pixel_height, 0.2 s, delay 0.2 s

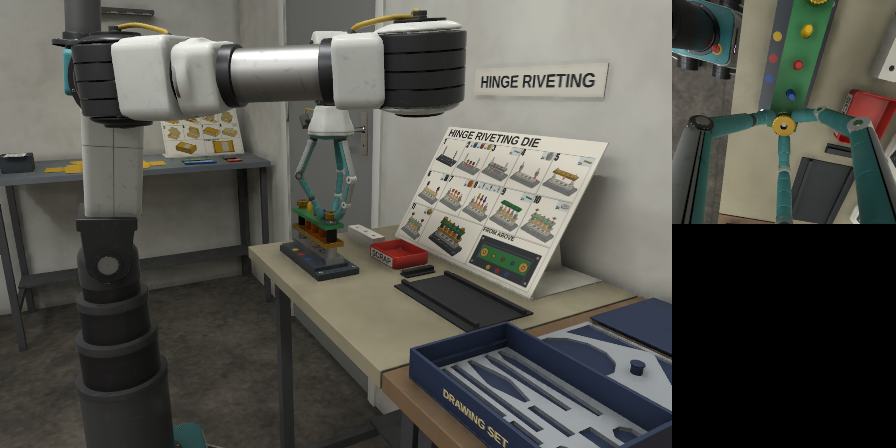R -10 232 920, 0 100 0, 99 0 17, 24, tips 0 -18 200, 15 8 200, -17 10 200. Base. Camera 356, 0 27 96, 100 0 0

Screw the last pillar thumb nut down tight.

R330212123499614500482t500517494i477489490m522486491 B500500500
